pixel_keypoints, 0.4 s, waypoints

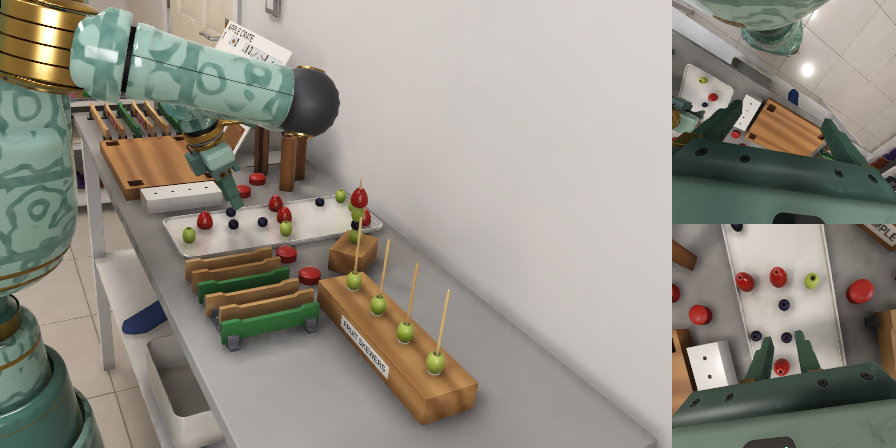R -190 -48 1174, 26 77 58, 47 42 -77, 30. L -477 -291 1128, -8 90 43, -74 -35 58, 110. Base. Camera 548, 8 -90 -43

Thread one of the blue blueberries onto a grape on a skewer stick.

R372414518 L223148500 B500500500
